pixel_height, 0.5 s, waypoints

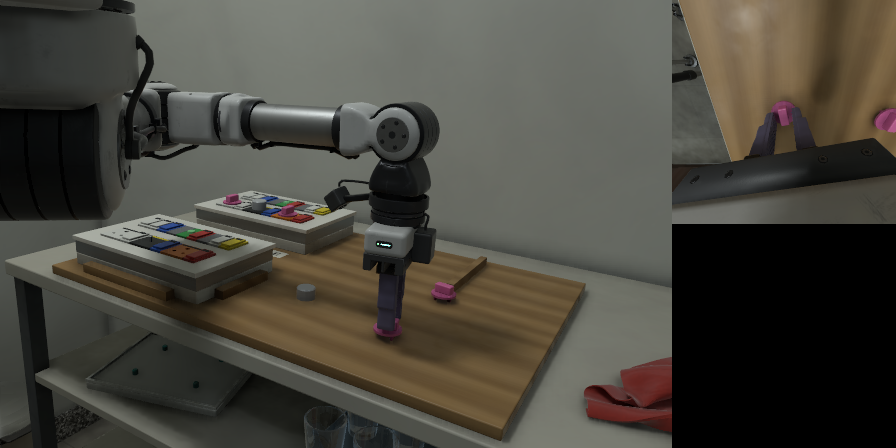R 80 295 645, 0 100 0, 34 0 94, 23. Base. Camera 339, 1 27 96, 100 -5 0

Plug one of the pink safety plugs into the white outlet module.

R388315042500500500477
